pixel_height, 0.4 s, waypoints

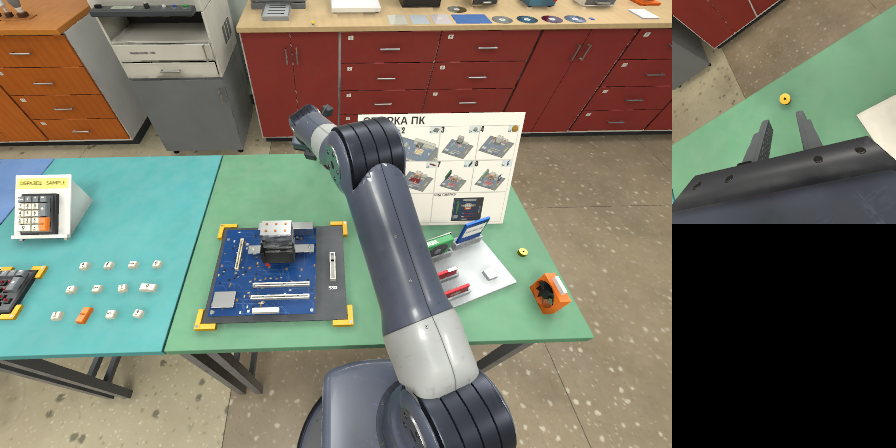R -56 606 749, 5 84 54, 98 7 -21, 36. Base. Head 0 52. Camera 688, 0 79 62, 100 0 0

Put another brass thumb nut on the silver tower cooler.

R322150057505507491500 B500500500
